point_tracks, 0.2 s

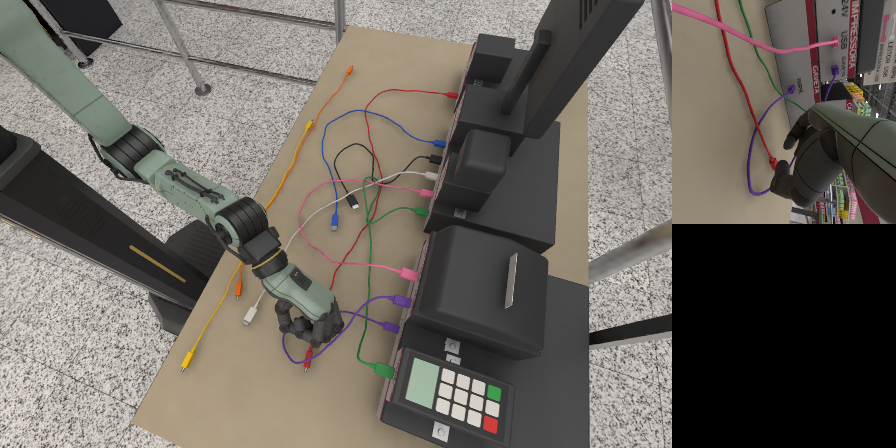R -55 224 613, -8 93 36, 97 16 -20, 10, tips 22 36 129, 24 77 130, 8 53 89, -13 49 79. Base. Camera 679, -5 -46 -89
0: (309.9, 285.0, 0.570)
1: (299.4, 336.0, 0.616)
2: (314.0, 339.6, 0.611)
3: (0.022, 0.036, 0.129)
4: (0.024, 0.077, 0.130)
5: (0.008, 0.053, 0.089)
6: (-0.013, 0.049, 0.079)
base: (0.000, 0.000, 0.000)

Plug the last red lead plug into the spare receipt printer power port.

0: (311.8, 289.3, 0.592)
1: (300.9, 344.0, 0.623)
2: (315.9, 346.9, 0.617)
3: (0.021, 0.036, 0.128)
4: (0.024, 0.077, 0.131)
5: (0.008, 0.053, 0.090)
6: (-0.014, 0.049, 0.079)
